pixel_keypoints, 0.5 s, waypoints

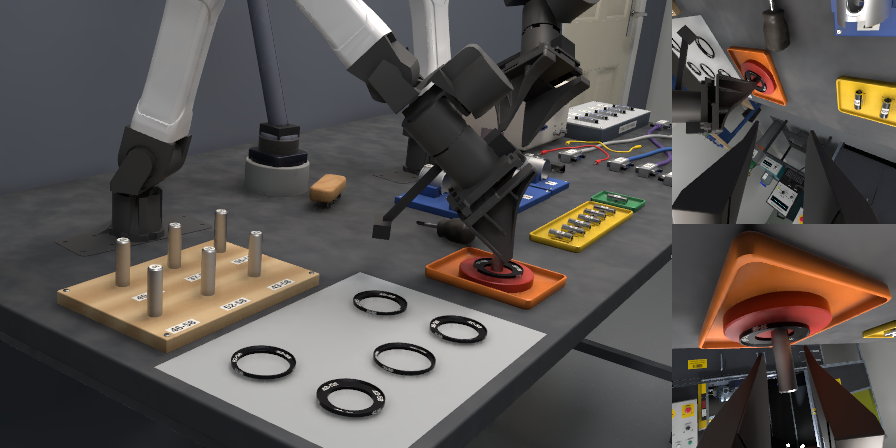R 196 29 1031, 69 68 27, -5 -32 95, 36. L 249 -129 1199, -13 88 -45, 78 37 50, 45. Camera 378, 8 -95 -31

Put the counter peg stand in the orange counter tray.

R593424498664543492651513505 L679259500
